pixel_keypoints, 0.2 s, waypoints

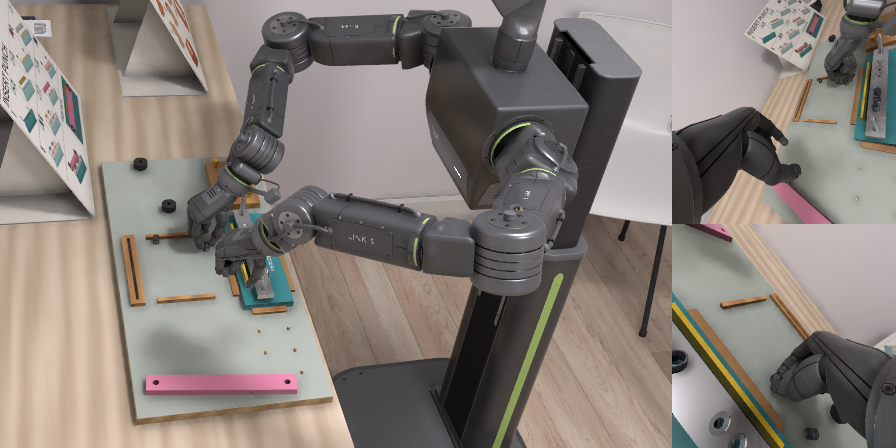R -236 34 1797, -13 77 62, -86 22 -46, 2, tips 12 29 104, 13 50 105, 5 37 61, -8 34 54, -18 33 49. L -152 81 1533, -14 77 62, 90 36 -25, 18, tips 12 -18 104, 13 -60 106, 6 -37 62, -9 -34 55, -18 -33 50. Base. Camera 1208, 14 -77 -62

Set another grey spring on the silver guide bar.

R374444498375521497367524498t500502499i500497499m500500500r500500500l501501499 L409487500414584500391568500t500500500i500500500m500500500l501500500
